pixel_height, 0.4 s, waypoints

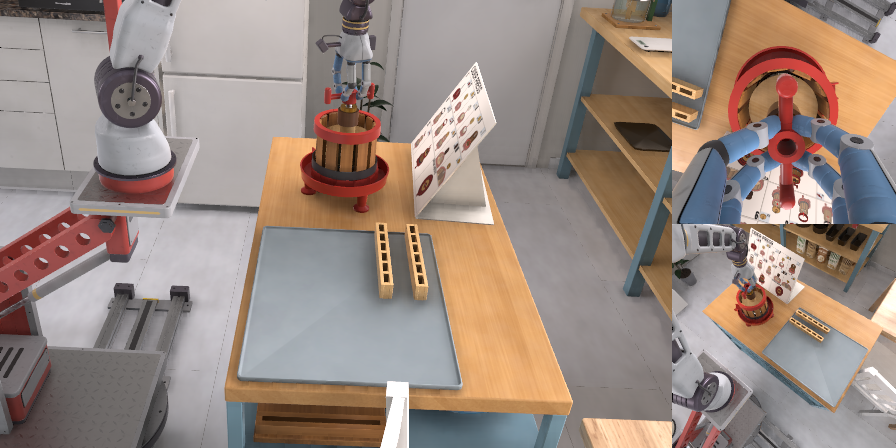R 65 590 1538, -1 100 3, -41 -3 91, 6, tips 19 -8 145, 18 14 145, -18 13 145, -18 -9 146. Base. Camera 859, 3 53 85, 100 -5 0

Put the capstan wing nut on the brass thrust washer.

R348092270500584500494t498525485i501458470m501457467r501541469 B500500500
